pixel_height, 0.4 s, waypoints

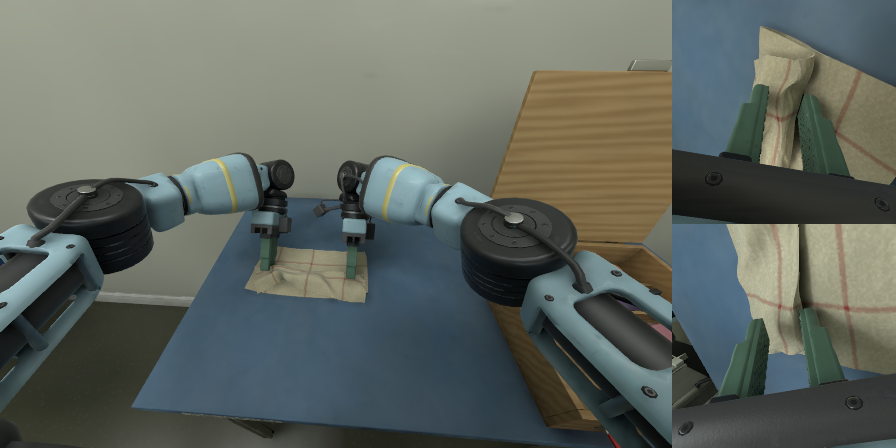R 34 420 308, -7 79 -60, 7 61 79, 25. L -160 422 329, -7 74 -67, 7 67 73, 24. Base. Head 5 42. Camera 449, 0 67 74, 100 0 0

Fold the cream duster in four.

R350262042500500500500 L268255039500500500500 B500500500 E500500
